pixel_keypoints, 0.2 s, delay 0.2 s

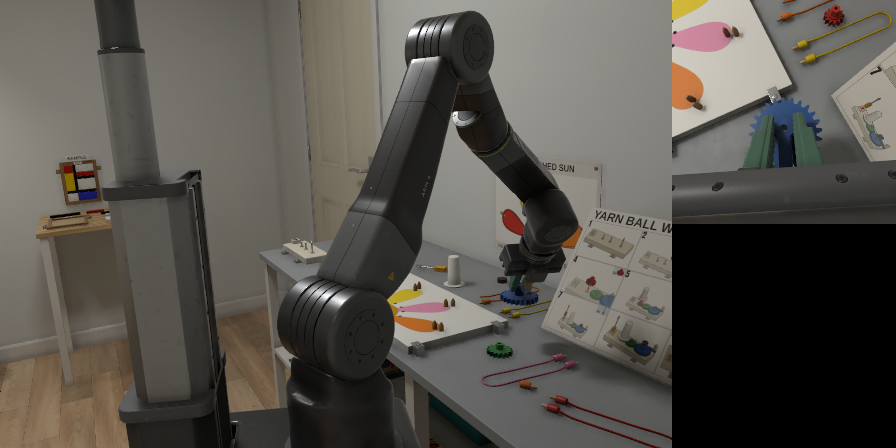R 385 127 1203, 0 62 79, 100 -7 6, 17. Base. Camera 551, -6 -97 -22

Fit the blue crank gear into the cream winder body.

R681532534663582532671580531
